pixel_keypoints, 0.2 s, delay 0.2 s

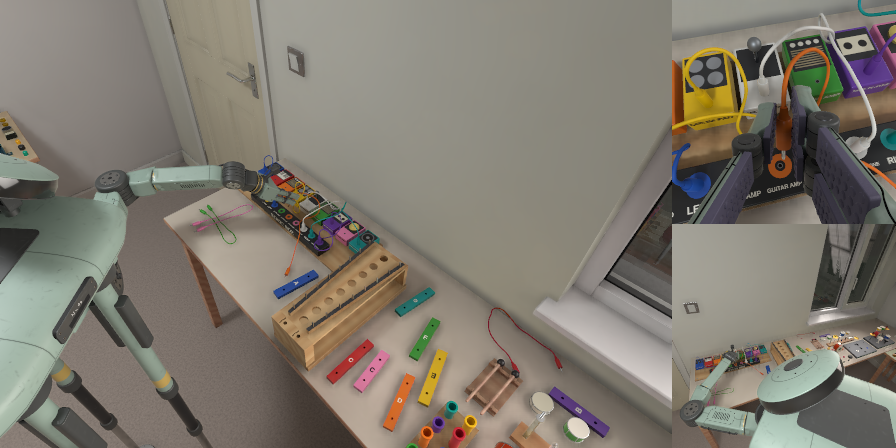R -157 -94 1505, 66 23 72, 48 61 -63, 11. Base. Camera 1108, -1 -72 -70

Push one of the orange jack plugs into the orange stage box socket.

R431456522455467518457472523 B500500500
